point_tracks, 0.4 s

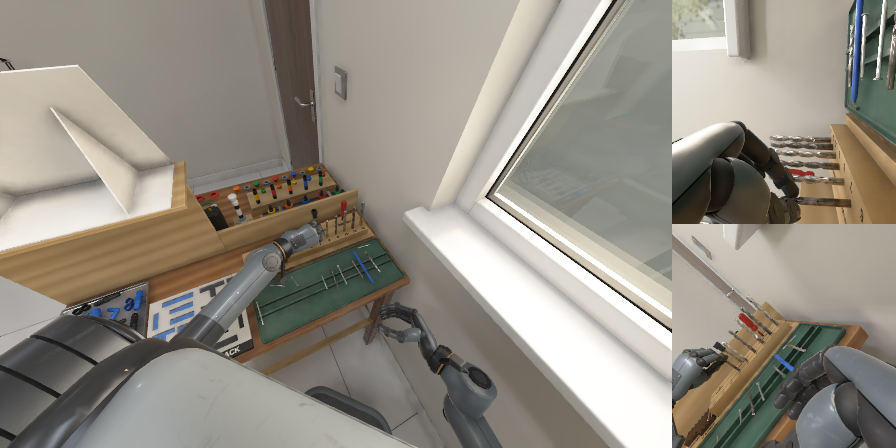R 126 251 591, -95 -8 30, 29 -59 75, 30, tips 17 23 123, 26 70 125, 6 70 124, -15 70 121. L -66 19 747, 18 -34 92, -90 32 29, 0, tips 17 -38 124, 24 -55 124, 6 -45 64, -14 -43 56. Base. Head 20 48. Camera 665, 0 -67 -74
0: (431.8, 327.9, 0.555)
1: (381.4, 327.0, 0.573)
2: (383.9, 309.6, 0.610)
3: (0.017, 0.023, 0.123)
4: (0.026, 0.070, 0.125)
5: (0.006, 0.070, 0.124)
6: (-0.015, 0.070, 0.121)
10: (304.0, 243.9, 0.636)
11: (312.5, 229.6, 0.750)
12: (317.7, 227.7, 0.744)
13: (0.017, -0.038, 0.124)
14: (0.024, -0.055, 0.124)
15: (0.006, -0.045, 0.064)
16: (-0.014, -0.043, 0.056)
base: (0.000, 0.000, 0.000)
head: (0.352, 0.838)

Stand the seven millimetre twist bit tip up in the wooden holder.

0: (431.9, 327.9, 0.555)
1: (381.5, 327.1, 0.572)
2: (383.9, 309.5, 0.610)
3: (0.017, 0.023, 0.124)
5: (0.006, 0.070, 0.125)
10: (305.5, 244.9, 0.640)
11: (313.2, 231.0, 0.755)
12: (318.4, 229.2, 0.750)
13: (0.020, -0.047, 0.121)
14: (0.023, -0.047, 0.121)
16: (-0.013, -0.043, 0.057)
